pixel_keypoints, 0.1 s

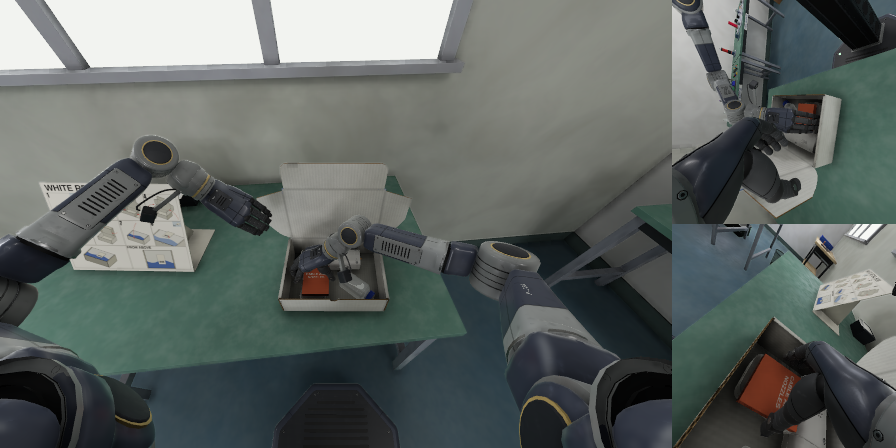R -66 167 686, 0 66 75, -100 1 -1, 96, tips 15 -9 124, 21 102 125, 4 102 125, -12 103 122, -28 100 104. L -222 -3 586, 17 25 95, -82 -50 27, 52, tips 15 -14 124, 21 -80 125, 4 -81 125, -12 -81 122, -28 -83 110. Base. Head 0 48. Camera 1452, 0 -67 -75

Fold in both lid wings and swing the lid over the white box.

R474547500t500499500i500500500m500500500r500500500l499502499 L381463513406474510421495511t500500500i500500500m500500500r500500500l500500500 B500500500
